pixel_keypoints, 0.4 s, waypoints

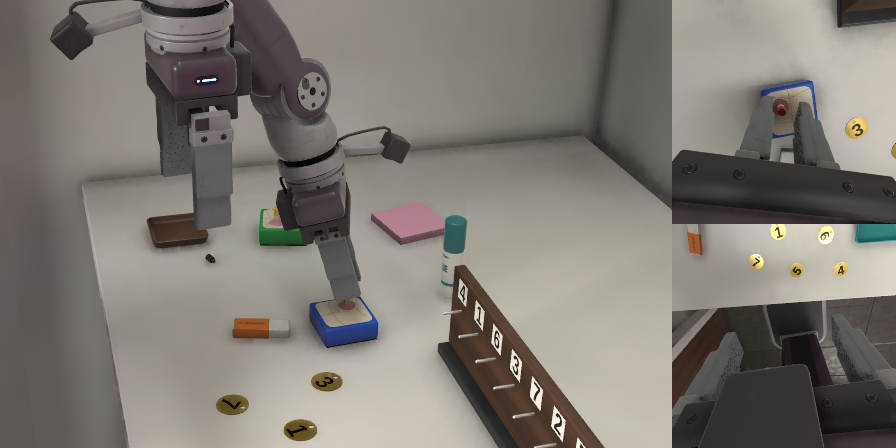R -116 -32 917, -2 89 46, 38 43 -82, 94. L 10 60 1209, 25 88 41, -2 43 -90, 24. Camera 667, 2 -89 -46

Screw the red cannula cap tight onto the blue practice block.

R353231500340401500378485500 L511434495516598502511567501
